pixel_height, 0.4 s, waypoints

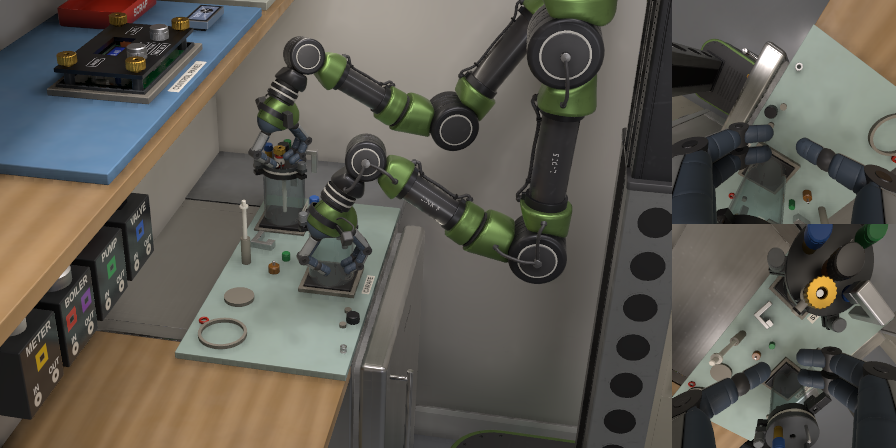R -109 909 1874, 4 100 3, 81 -5 59, 24, tips 0 -21 129, 12 20 130, -12 20 131. L 6 981 1571, 8 100 3, -96 9 -27, 22, tips 0 20 130, 12 -19 131, -12 -19 131. Base. Camera 1117, 0 49 87, 100 0 0

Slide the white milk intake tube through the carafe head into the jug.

R242191183501500499500t500500500i500500500m500500500 L341336049500483500501t500500500i500500500m500500500 B500500500
